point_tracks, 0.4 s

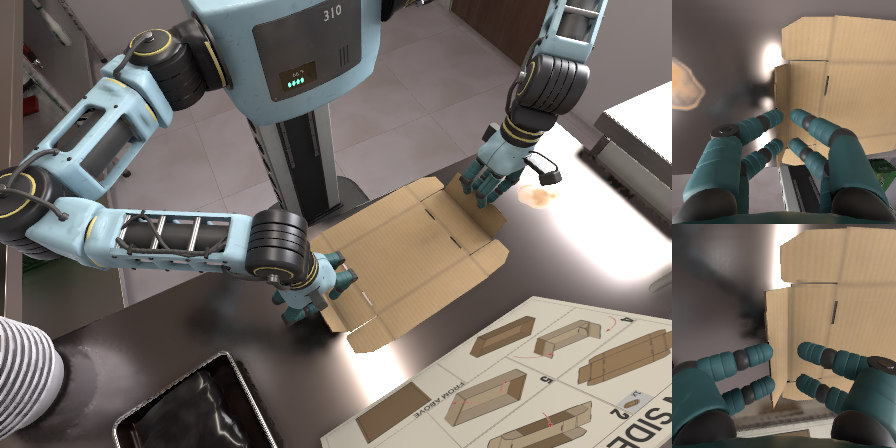R -27 122 603, 19 44 88, 83 -55 10, 20, tips 19 -17 107, 19 19 109, -19 19 109, -19 -17 107. L 270 -59 658, -10 59 80, -85 37 -38, 6, tips 19 14 131, 19 -8 129, -19 -8 129, -19 14 131. Base. Camera 617, -7 -50 -86
0: (300.2, 272.3, 0.498)
1: (309.6, 301.0, 0.602)
2: (329.2, 287.8, 0.605)
3: (0.019, -0.017, 0.107)
4: (0.019, 0.019, 0.109)
5: (-0.019, 0.019, 0.109)
6: (-0.019, -0.017, 0.107)
10: (512.5, 141.4, 0.562)
11: (475.4, 193.8, 0.653)
12: (485.1, 189.0, 0.663)
13: (0.019, 0.014, 0.131)
14: (0.019, -0.008, 0.129)
15: (-0.019, -0.008, 0.129)
16: (-0.019, 0.014, 0.131)
base: (0.000, 0.000, 0.000)

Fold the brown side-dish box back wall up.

0: (301.2, 273.5, 0.501)
1: (310.2, 301.9, 0.605)
2: (330.5, 288.1, 0.609)
3: (0.019, -0.019, 0.110)
6: (-0.019, -0.018, 0.109)
10: (511.1, 144.5, 0.566)
11: (473.9, 196.1, 0.657)
12: (483.1, 191.6, 0.666)
14: (0.019, -0.008, 0.130)
15: (-0.019, -0.009, 0.130)
16: (-0.019, 0.013, 0.131)
